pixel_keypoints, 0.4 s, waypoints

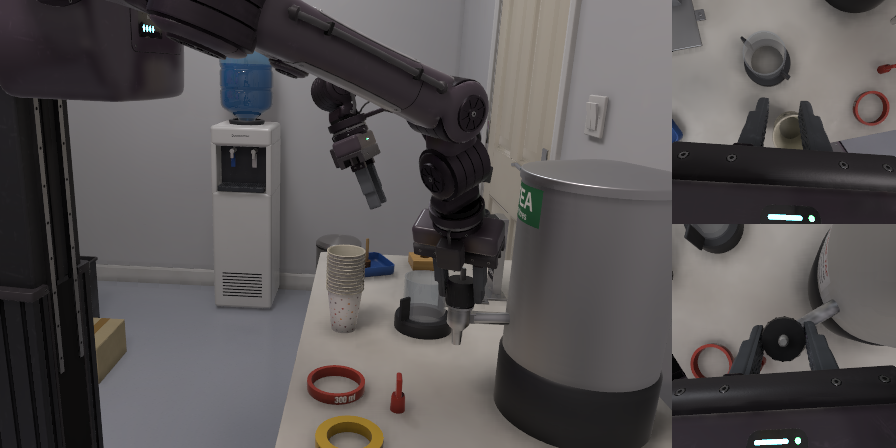R 177 93 809, 17 78 60, 88 15 -45, 40. L 73 -44 1028, 37 92 12, -31 24 -92, 30. Base. Camera 475, 3 -96 -26

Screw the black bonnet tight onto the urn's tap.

R596488543620594495626602503 L515368500 B500500500
